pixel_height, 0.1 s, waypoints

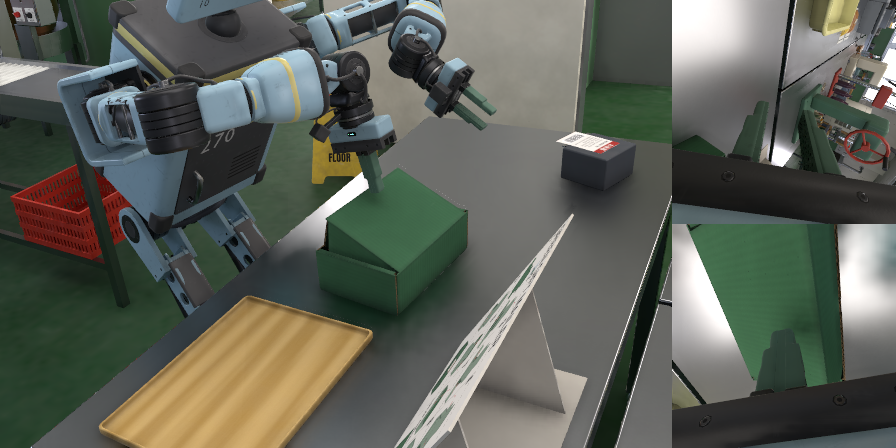R 27 542 1127, 21 97 -14, -78 25 57, 0. L 259 504 1328, 66 50 -56, 38 -87 -32, 30. Base. Camera 710, -4 48 88, 100 8 0

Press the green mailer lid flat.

R376190157500500499500 L484116206500501500500 B500500500
